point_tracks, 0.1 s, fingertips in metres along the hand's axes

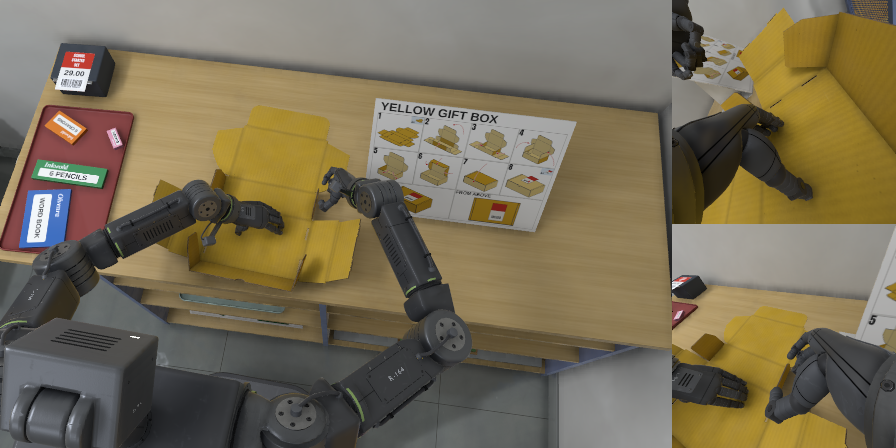R -34 -66 1262, -68 38 63, 9 -81 58, 28, tips 13 11 91, 13 68 91, 5 36 62, -8 34 55, -18 33 50. L -184 18 1372, 2 35 94, -100 6 0, 81, tips 13 9 103, 18 -89 104, 3 -90 105, -11 -90 102, -24 -87 86. Base. Camera 1303, 0 -35 -93
0: (358.0, 169.3, 1.187)
1: (318.3, 201.7, 1.248)
2: (320.7, 184.6, 1.276)
3 thumb: (0.013, 0.011, 0.091)
4 index: (0.013, 0.068, 0.091)
5 middle: (0.005, 0.036, 0.062)
6 ring: (-0.008, 0.034, 0.055)
7 little: (-0.018, 0.033, 0.050)
10: (250.2, 211.9, 1.260)
11: (237.2, 231.7, 1.372)
12: (279.2, 229.2, 1.372)
13 thumb: (0.013, 0.009, 0.103)
14 index: (0.018, -0.089, 0.104)
15 middle: (0.003, -0.090, 0.105)
16 ring: (-0.011, -0.090, 0.102)
17 little: (-0.024, -0.087, 0.086)
base: (0.000, 0.000, 0.000)

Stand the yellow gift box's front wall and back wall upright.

0: (357.9, 167.1, 1.194)
1: (314.0, 196.6, 1.247)
2: (318.4, 181.2, 1.280)
3 thumb: (0.013, 0.010, 0.090)
5 middle: (0.005, 0.037, 0.062)
6 ring: (-0.008, 0.034, 0.056)
10: (251.0, 213.1, 1.267)
11: (237.5, 232.8, 1.379)
12: (279.3, 230.5, 1.379)
13 thumb: (0.014, 0.006, 0.103)
15 middle: (0.003, -0.091, 0.106)
17 little: (-0.024, -0.088, 0.086)
